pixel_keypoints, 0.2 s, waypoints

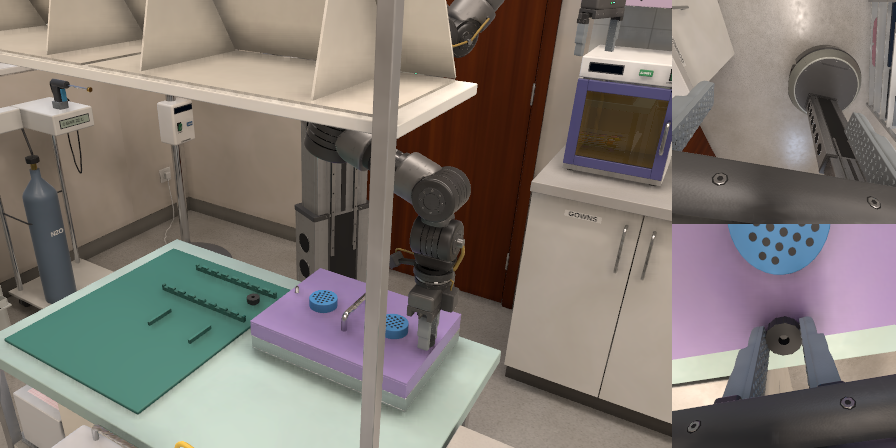R 168 209 1124, -1 90 43, 49 -37 79, 27. L 628 -426 1482, -1 90 43, -83 23 -51, 110. Base. Camera 760, 1 -90 -43

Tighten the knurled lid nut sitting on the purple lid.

R595583500582672509598663491 L766159500 B500500500
